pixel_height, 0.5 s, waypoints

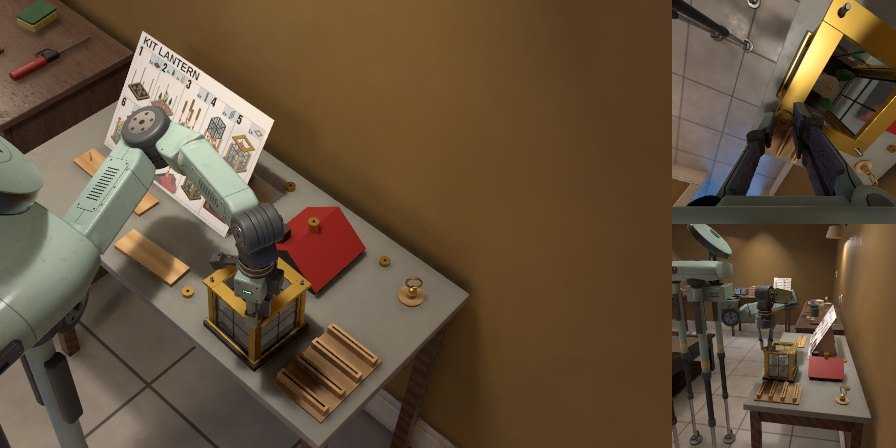R -40 1328 922, 0 100 0, 30 0 95, 22. Base. Camera 1504, 6 75 65, 100 -8 0

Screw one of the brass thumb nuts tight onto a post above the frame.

R254313175500521500478 B500500500
